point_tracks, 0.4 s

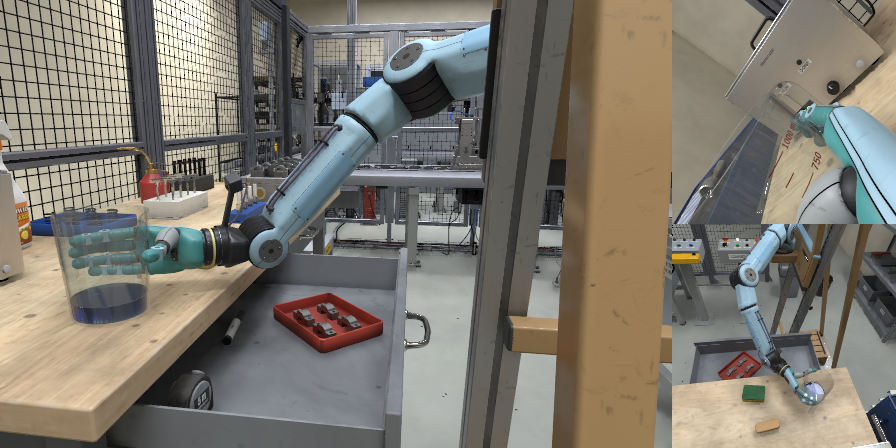R -312 37 652, -41 16 -90, -91 -9 40, 96, tips 15 -21 118, 21 116 118, 4 118 118, -12 116 116, -28 113 96. Camera 420, 0 -98 -21
0: (171.4, 234.6, 0.760)
1: (140.2, 255.0, 0.629)
2: (79.3, 245.6, 0.676)
3: (0.015, -0.021, 0.118)
4: (0.021, 0.116, 0.118)
5: (0.004, 0.118, 0.118)
6: (-0.012, 0.116, 0.116)
7: (-0.028, 0.113, 0.096)

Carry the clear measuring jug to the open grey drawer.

0: (170.6, 234.3, 0.759)
1: (138.1, 254.5, 0.629)
2: (79.2, 245.4, 0.674)
3: (0.016, 0.005, 0.125)
4: (0.021, 0.101, 0.123)
5: (0.004, 0.110, 0.120)
6: (-0.012, 0.112, 0.119)
7: (-0.028, 0.110, 0.099)
